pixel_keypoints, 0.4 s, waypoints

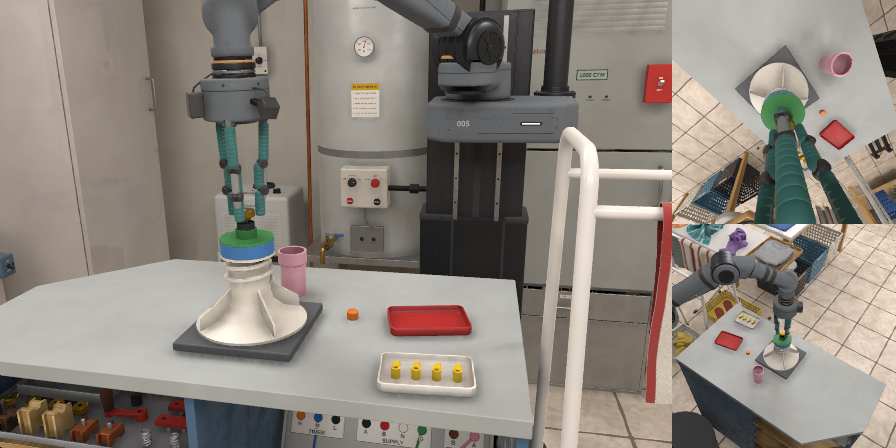R -143 -24 923, 3 96 28, 15 -28 95, 35. Camera 436, -2 -96 -28

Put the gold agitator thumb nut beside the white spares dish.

R403360500392479514424472486
